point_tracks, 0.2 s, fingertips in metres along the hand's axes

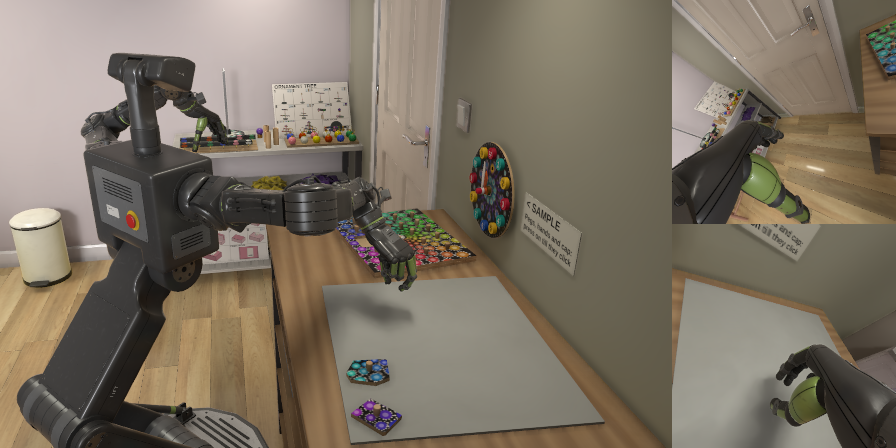R 139 133 1365, 0 92 40, 82 23 -53, 26, tips 15 26 125, 24 67 125, 6 67 126, -10 40 66, -22 39 59. L -394 -249 1854, 0 92 40, -64 30 -71, 96, tips 15 12 123, 21 -106 124, 4 -106 125, -13 -107 122, -28 -104 102. Base. Camera 748, 0 -92 -40
0: (397.5, 233.1, 1.317)
1: (386.6, 277.7, 1.377)
2: (403.8, 283.3, 1.353)
3 thumb: (0.015, 0.026, 0.125)
4 index: (0.024, 0.067, 0.125)
5 middle: (0.006, 0.067, 0.126)
6 ring: (-0.010, 0.040, 0.066)
7 little: (-0.022, 0.039, 0.059)
10: (206.1, 105.5, 1.806)
11: (194.4, 147.5, 1.813)
12: (223.6, 139.8, 1.895)
13 thumb: (0.015, 0.012, 0.123)
14 index: (0.021, -0.106, 0.124)
15 middle: (0.004, -0.106, 0.125)
16 ring: (-0.013, -0.107, 0.122)
17 little: (-0.028, -0.104, 0.102)
base: (0.000, 0.000, 0.000)

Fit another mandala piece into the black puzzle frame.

0: (395.1, 244.6, 1.262)
1: (386.0, 289.7, 1.325)
2: (400.2, 297.8, 1.292)
6 ring: (-0.010, 0.041, 0.065)
7 little: (-0.021, 0.039, 0.059)
10: (206.1, 105.4, 1.806)
11: (194.4, 147.5, 1.813)
12: (223.7, 139.8, 1.895)
